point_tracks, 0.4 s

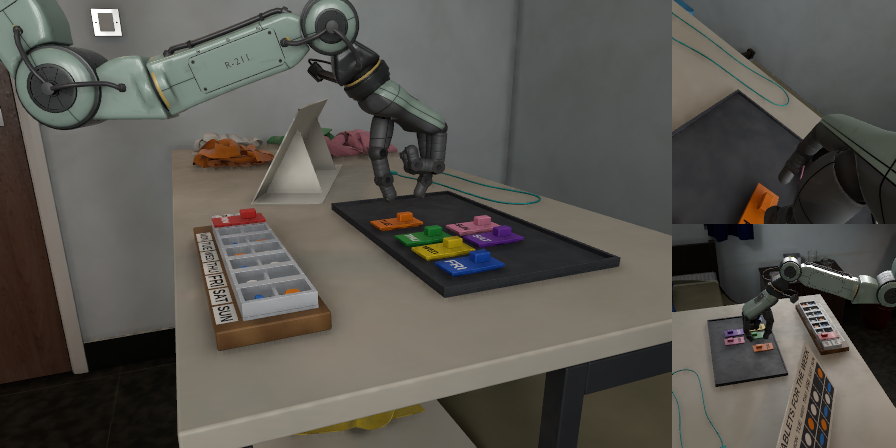R 105 -54 743, 2 96 29, 95 -11 31, 17, tips 19 31 149, 20 81 150, 8 52 89, -14 49 80. Base. Camera 230, -3 -96 -29
0: (405.8, 106.5, 0.708)
1: (393.3, 188.4, 0.737)
2: (414.9, 186.3, 0.748)
3: (0.019, 0.031, 0.149)
4: (0.020, 0.081, 0.150)
5: (0.008, 0.052, 0.089)
6: (-0.014, 0.049, 0.080)
base: (0.000, 0.000, 0.000)

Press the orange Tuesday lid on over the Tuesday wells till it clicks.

0: (405.2, 109.5, 0.710)
1: (393.5, 191.2, 0.738)
2: (415.0, 188.8, 0.749)
5: (0.007, 0.052, 0.089)
6: (-0.014, 0.049, 0.079)
